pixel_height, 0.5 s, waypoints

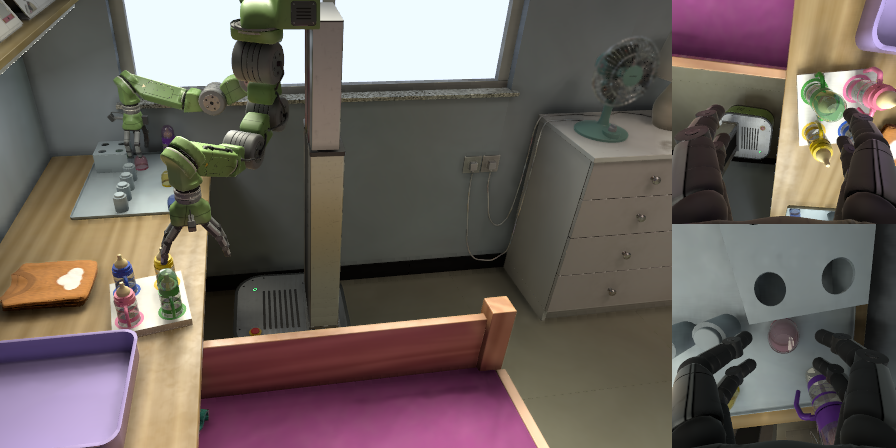R -718 895 1877, -2 100 0, -2 0 100, 69, tips 18 -43 146, 18 42 147, -18 43 147, -18 -42 147. L -318 783 1077, 0 100 0, -97 0 -25, 126, tips 18 74 147, 18 -74 147, -18 -74 147, -18 74 147. Base. Camera 977, 2 54 84, 100 -3 0

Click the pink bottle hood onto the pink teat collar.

R138150074499500499501t500500500i500500500m500500500r500500500 L195251194 B500500500
